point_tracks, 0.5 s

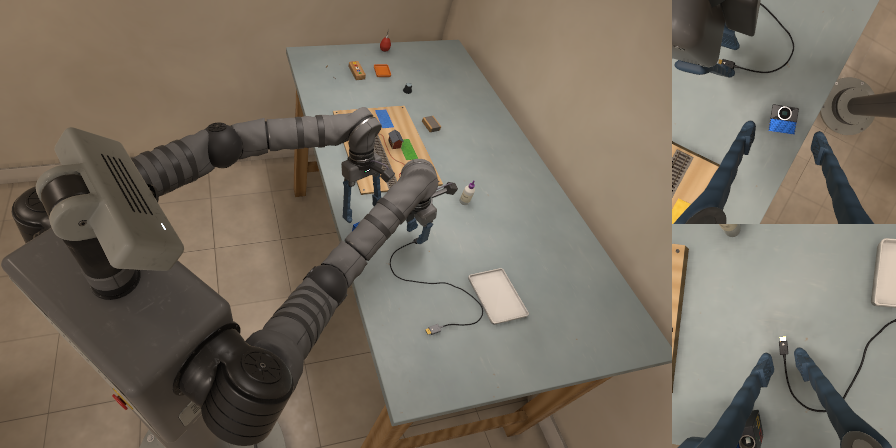R 228 23 1287, 14 51 85, 51 70 -50, 32. L 73 -40 1266, 5 77 63, -85 37 -38, 84. Camera 1060, 9 -61 -79
0: (417.1, 208.2, 1.185)
1: (410.9, 224.6, 1.300)
2: (422.0, 237.8, 1.274)
10: (360.9, 171.9, 1.190)
11: (345.7, 215.4, 1.246)
12: (376.7, 201.9, 1.286)

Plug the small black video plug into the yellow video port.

0: (416.5, 209.1, 1.190)
1: (411.6, 225.5, 1.304)
2: (421.4, 239.2, 1.277)
10: (361.2, 173.3, 1.192)
11: (346.2, 216.6, 1.249)
12: (377.2, 203.0, 1.288)
